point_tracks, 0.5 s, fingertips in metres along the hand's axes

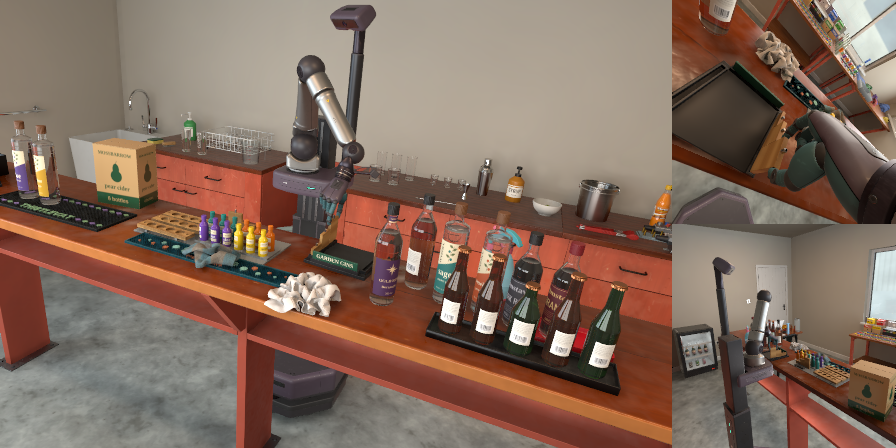R -9 -19 1624, -14 87 47, -47 36 -81, 31, tips 16 15 124, 16 78 126, 6 45 63, -10 43 56, -22 42 51. Base. Camera 674, 9 -93 -35
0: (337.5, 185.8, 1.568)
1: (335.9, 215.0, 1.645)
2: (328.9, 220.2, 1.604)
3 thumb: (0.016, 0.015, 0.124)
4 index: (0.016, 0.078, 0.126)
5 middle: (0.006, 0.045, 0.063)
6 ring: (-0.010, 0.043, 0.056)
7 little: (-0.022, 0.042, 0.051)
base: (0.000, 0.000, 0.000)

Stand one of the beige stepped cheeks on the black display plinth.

0: (336.2, 187.7, 1.587)
1: (333.7, 218.7, 1.649)
2: (328.8, 221.7, 1.618)
3 thumb: (0.016, 0.039, 0.119)
4 index: (0.018, 0.054, 0.120)
7 little: (-0.021, 0.041, 0.051)
